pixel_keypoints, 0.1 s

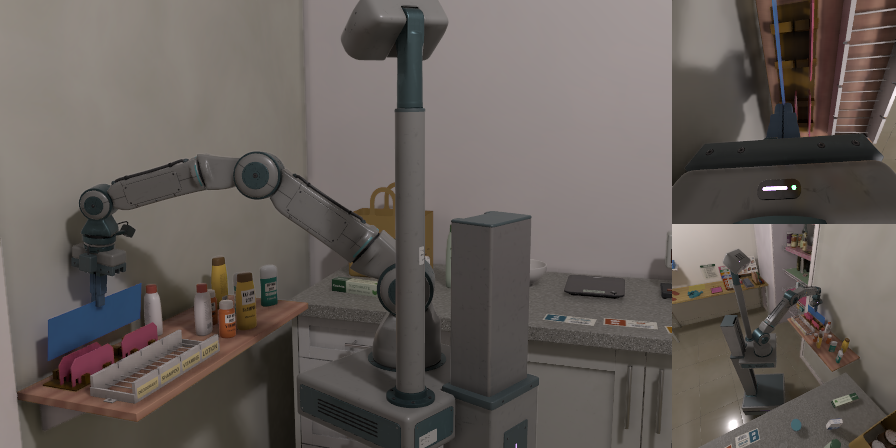R -527 169 1560, -10 97 24, 92 18 -35, 1. Base. Camera 1501, -2 -98 -17

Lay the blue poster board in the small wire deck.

R266522495265599493270601495 B500500500
